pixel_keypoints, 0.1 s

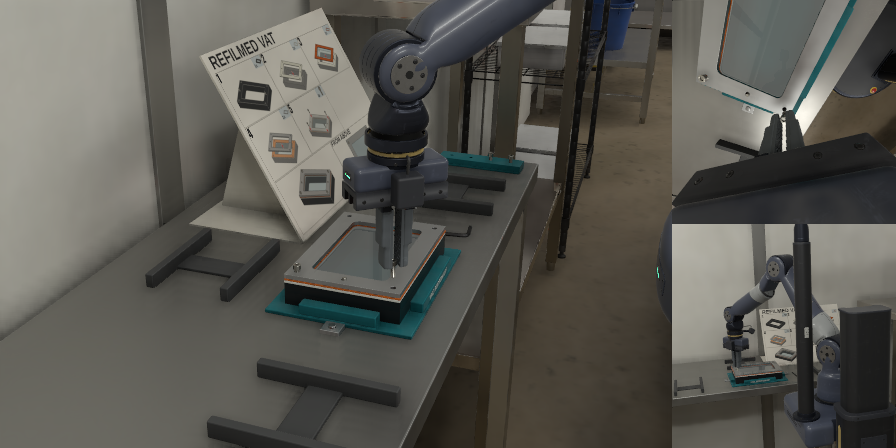R 67 37 985, 1 92 40, 94 -14 30, 8. Base. Camera 1382, -1 -91 -40

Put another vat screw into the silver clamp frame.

R558405501549551502564547500 B500500500
